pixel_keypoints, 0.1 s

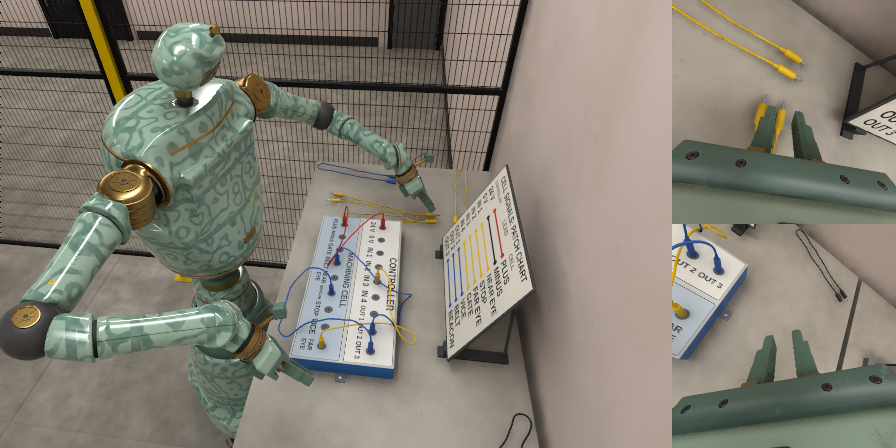R -63 299 924, 72 58 39, 39 13 -91, 22. L 302 -58 1497, 61 71 36, -2 46 -89, 22. Base. Camera 1024, -2 -74 -67

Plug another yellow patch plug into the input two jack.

R420681500 L571438506594483505592475505 B500500500
